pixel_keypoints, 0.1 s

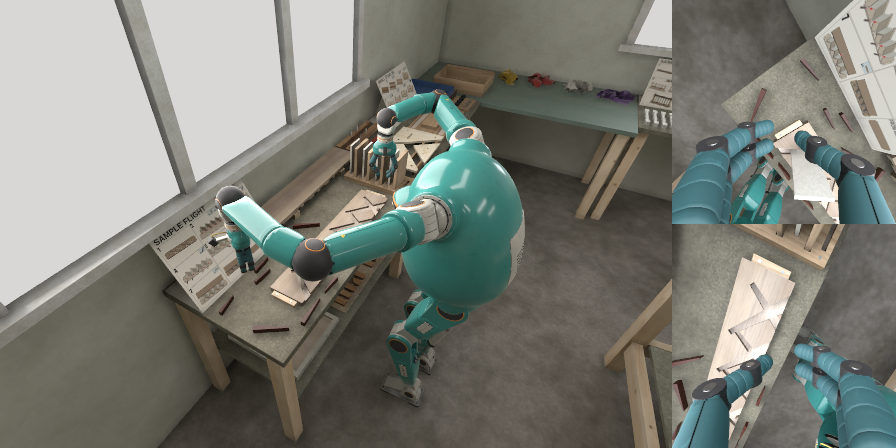R 192 -208 1518, 3 76 65, 100 3 -8, 24, tips 0 -21 145, 12 20 146, -12 20 147. L -269 116 1112, 1 76 65, -38 -59 71, 22, tips 0 20 145, 12 -19 146, -12 -19 146. Base. Camera 1064, -1 -76 -65

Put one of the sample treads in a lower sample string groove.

R551378514545417514555417513t500500500i500500500m500500500 L402512500408549503411566497t500500500i500500500m500500500 B500500500
